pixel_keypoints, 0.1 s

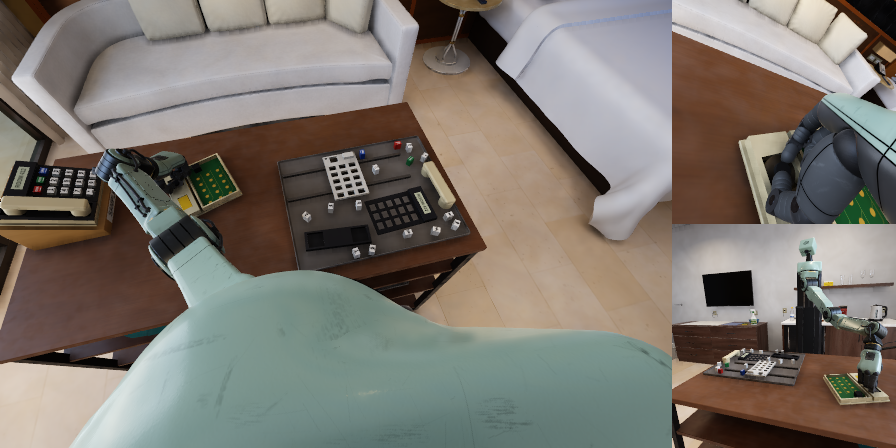R -518 -134 935, -6 47 88, 21 -86 47, 5, tips 22 37 129, 24 70 131, 8 52 81, -14 50 73. Base. Head -20 60. Camera 1567, 0 -49 -87

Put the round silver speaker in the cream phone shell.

R324401501341441504342435499m500500500r500500500
